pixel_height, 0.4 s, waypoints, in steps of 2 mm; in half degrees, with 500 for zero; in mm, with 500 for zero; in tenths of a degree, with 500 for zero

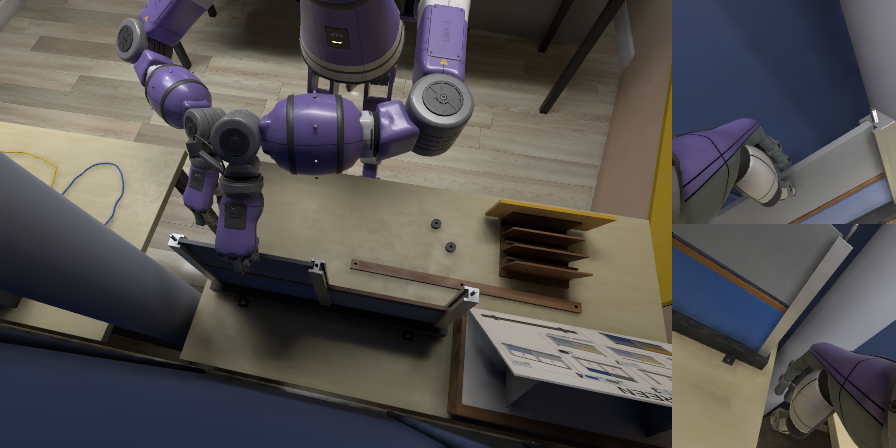R -314 795 400, 0 100 0, -40 0 -92, 19, tips 15 30 124, 24 64 125, 7 64 125, -9 40 66. L -186 625 231, 0 100 -5, 14 5 99, 5, tips 15 -36 125, 23 -55 125, 7 -57 125, -9 -38 59. Base. Camera 1657, -4 91 42, 100 4 0

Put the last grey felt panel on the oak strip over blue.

R217212431500500500499t500500500i500499500m500500500r500500500 L245254514500500500502t500501500i500499500m500498500r500500500 B500500500
